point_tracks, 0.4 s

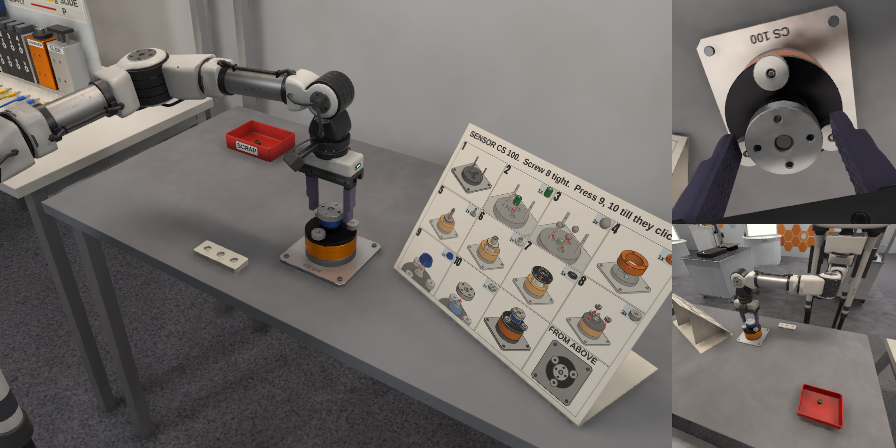R -10 -29 1076, 0 82 57, -84 -31 45, 66. Base. Camera 693, 0 -82 -57
0: (329.3, 150.1, 1.008)
1: (349.3, 214.7, 1.057)
2: (310.9, 201.0, 1.095)
base: (0.000, 0.000, 0.000)

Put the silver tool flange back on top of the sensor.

0: (329.3, 138.6, 0.995)
1: (352.8, 205.6, 1.041)
2: (307.6, 190.0, 1.086)
